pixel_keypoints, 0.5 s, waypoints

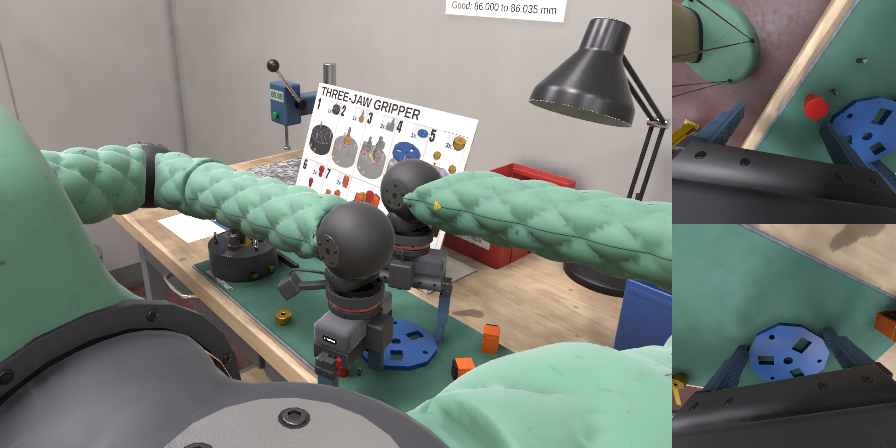R 98 152 837, -4 95 30, 95 13 -28, 104. L 23 208 715, 1 91 41, 53 -35 77, 105. Camera 508, 0 -91 -41

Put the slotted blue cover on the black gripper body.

R570537500527639498601659502 L521617508
